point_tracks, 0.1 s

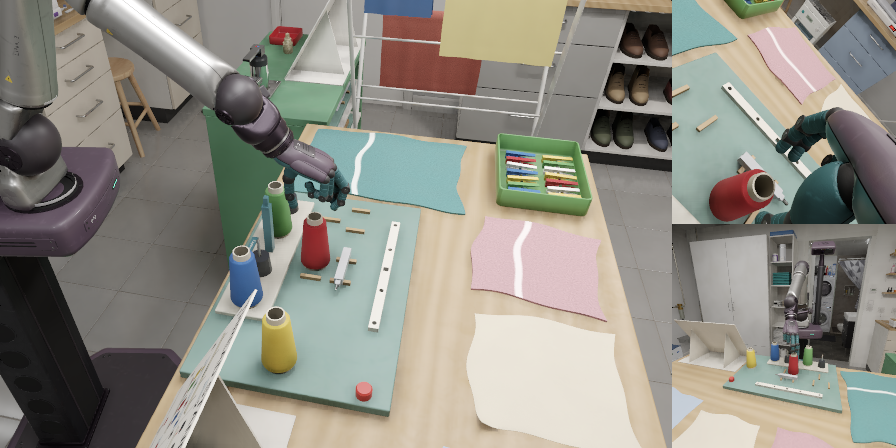R -40 -40 995, -1 78 62, 100 -3 5, 57, tips 15 11 125, 24 83 125, 6 83 126, -10 40 66, -21 39 59. Base. Camera 1637, 1 -78 -62
0: (311.5, 142.4, 0.920)
1: (291.3, 201.4, 0.993)
2: (334.3, 200.1, 0.997)
3: (0.015, 0.011, 0.125)
4: (0.024, 0.083, 0.125)
5: (0.006, 0.083, 0.126)
6: (-0.010, 0.040, 0.066)
7: (-0.021, 0.039, 0.059)
base: (0.000, 0.000, 0.000)

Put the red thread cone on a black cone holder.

0: (311.6, 144.9, 0.924)
1: (291.4, 203.5, 0.996)
2: (334.4, 202.3, 1.000)
6: (-0.010, 0.040, 0.065)
